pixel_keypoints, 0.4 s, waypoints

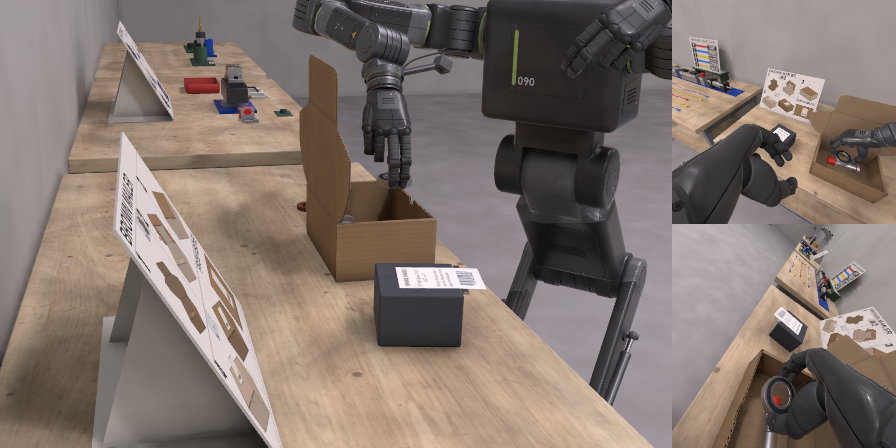R 97 -81 1398, -1 95 31, 5 31 -95, 50, tips 15 13 124, 24 78 125, 7 79 125, -10 42 56, -22 42 51. L 357 -236 1256, -52 63 58, 57 -25 78, 22, tips 15 -28 124, 24 -65 125, 6 -65 125, -10 -40 66, -22 -39 60. Base. Camera 495, 1 -95 -31

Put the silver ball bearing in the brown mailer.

R560331499555433493559446503t502523496i499489498m500489497r500500500l501499501 L798166500743258499735262502i500500500m500500500r500500500l500500500 B500500500
